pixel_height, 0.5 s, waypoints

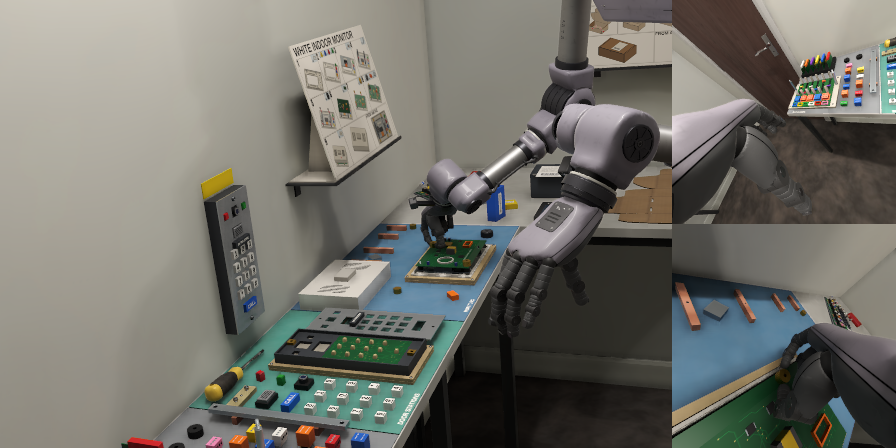R 167 677 1863, 0 100 0, -16 1 99, 12, tips 12 27 108, 22 63 110, 5 44 65, -12 41 58, -28 39 52. L 204 423 909, 0 100 0, 93 0 36, 96, tips 15 12 123, 26 -105 124, 5 -106 125, -16 -106 122, -40 -102 103. Base. Camera 706, -3 30 95, 99 11 0

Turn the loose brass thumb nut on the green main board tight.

R433246029500454501503t504498500i500502500m500499509r500499508l500499507 L540307282500500500500 B500500500
